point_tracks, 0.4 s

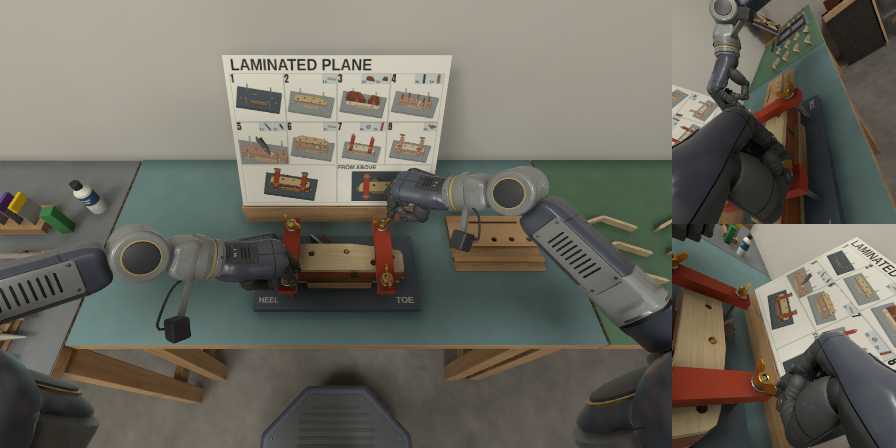R 112 -18 653, -23 40 89, -82 -56 5, 0, tips 21 44 80, 17 47 124, 6 44 74, -10 40 66, -22 39 60. L -88 105 574, 25 46 85, -94 34 10, 0, tips 21 -44 80, 15 -61 128, 6 -43 75, -10 -40 67, -22 -39 60. Base. Head 0 57. Camera 666, 0 -54 -84
0: (418.5, 183.0, 0.547)
1: (395.5, 216.7, 0.653)
2: (387.1, 211.0, 0.654)
3: (0.021, 0.044, 0.080)
4: (0.017, 0.047, 0.124)
5: (0.006, 0.044, 0.074)
6: (-0.010, 0.040, 0.066)
7: (-0.022, 0.039, 0.060)
10: (252.2, 257.6, 0.472)
11: (279.1, 285.0, 0.575)
12: (289.7, 281.3, 0.573)
13: (0.021, -0.044, 0.080)
14: (0.015, -0.061, 0.128)
15: (0.006, -0.043, 0.075)
16: (-0.010, -0.040, 0.067)
17: (-0.022, -0.039, 0.060)
base: (0.000, 0.000, 0.000)
head: (0.002, 0.999)

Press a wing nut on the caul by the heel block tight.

0: (421.9, 185.3, 0.545)
1: (398.6, 219.0, 0.650)
2: (390.2, 213.3, 0.651)
3: (0.021, 0.044, 0.081)
4: (0.023, 0.024, 0.112)
10: (251.0, 259.5, 0.470)
11: (277.9, 286.8, 0.573)
12: (288.5, 283.2, 0.571)
13: (0.021, -0.045, 0.080)
14: (0.019, -0.039, 0.121)
15: (0.006, -0.044, 0.075)
